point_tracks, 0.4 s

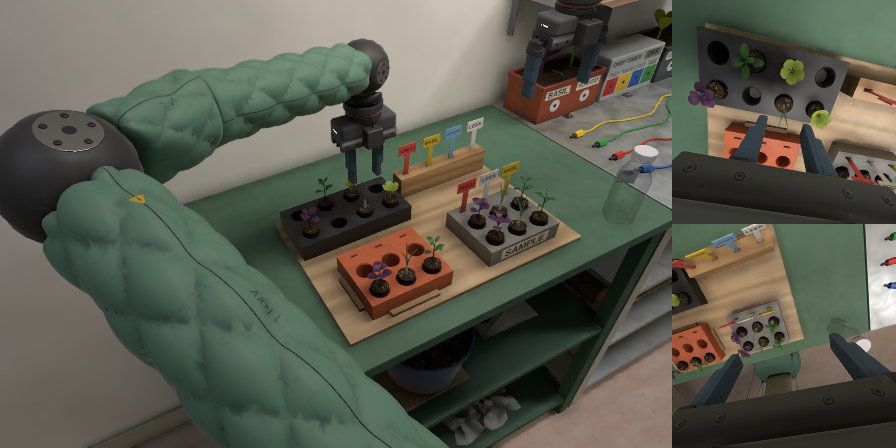R 387 -248 810, 6 75 66, 92 -29 25, 110. L 56 -101 896, 6 75 66, 90 -32 29, 42. Camera 670, -6 -75 -66
0: (574.6, 9.2, 0.731)
1: (525.0, 89.6, 0.794)
2: (584.9, 73.5, 0.826)
10: (362.4, 115.0, 0.817)
11: (377.6, 166.4, 0.905)
12: (349.4, 175.7, 0.887)

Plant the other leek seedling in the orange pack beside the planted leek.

0: (575.1, 9.0, 0.730)
1: (525.4, 89.5, 0.793)
2: (585.4, 73.3, 0.825)
10: (362.9, 119.4, 0.822)
11: (377.9, 170.1, 0.910)
12: (349.8, 179.3, 0.892)
